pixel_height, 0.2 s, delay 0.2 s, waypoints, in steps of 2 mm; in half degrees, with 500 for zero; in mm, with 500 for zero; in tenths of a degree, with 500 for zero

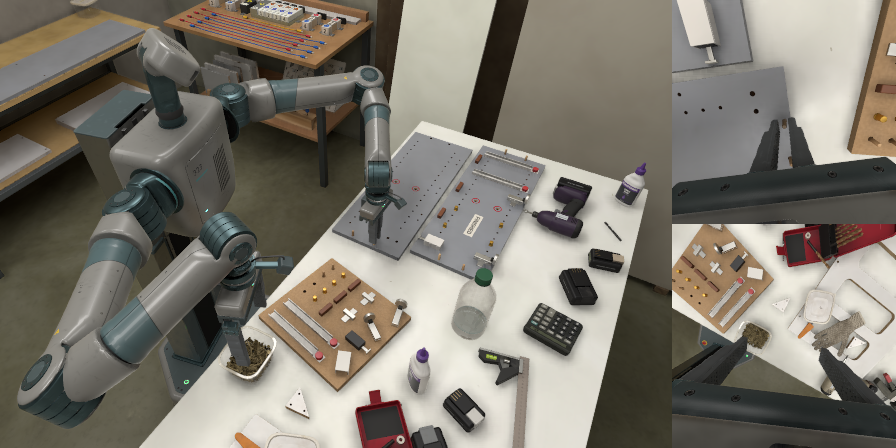R -180 806 508, 0 100 0, -13 0 -99, 122. L 104 1122 1045, 0 100 0, -52 0 -85, 16. Base. Camera 1971, -1 71 70, 100 2 0

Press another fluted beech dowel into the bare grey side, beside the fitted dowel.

R251329583500500500500 L374232434500500500500 B500500500
